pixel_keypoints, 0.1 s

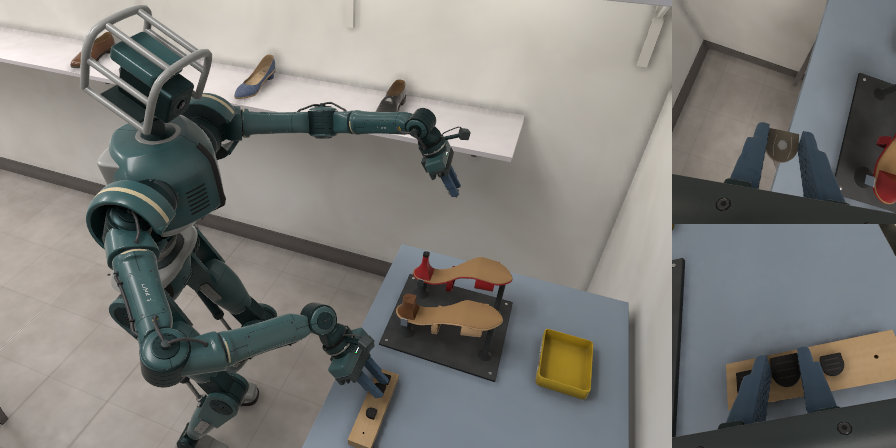R 92 345 1144, 62 74 28, -38 59 -71, 26. L 319 -97 1437, 50 75 43, -29 61 -74, 29. Base. Camera 1046, -1 -77 -63

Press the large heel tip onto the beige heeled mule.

R509673502544723494541735510 L598391500617449507617442493
